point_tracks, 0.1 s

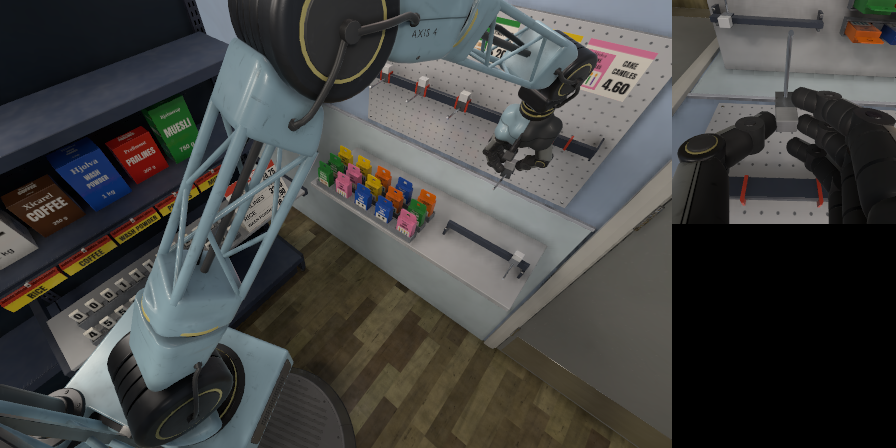R 434 -156 763, 26 38 89, -74 -51 43, 19, tips 0 -19 175, 30 16 177, 0 23 179, -30 15 177. Base. Camera 835, -4 -62 -78
0: (527.0, 127.1, 0.656)
1: (521.0, 162.5, 0.754)
2: (505.0, 155.7, 0.771)
3: (0.000, -0.019, 0.175)
4: (0.030, 0.016, 0.177)
5: (0.000, 0.023, 0.179)
6: (-0.030, 0.015, 0.177)
base: (0.000, 0.000, 0.000)

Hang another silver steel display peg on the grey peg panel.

0: (529.6, 96.8, 0.626)
1: (519.7, 136.6, 0.728)
2: (509.3, 132.5, 0.738)
3: (0.000, -0.015, 0.174)
5: (0.000, 0.015, 0.176)
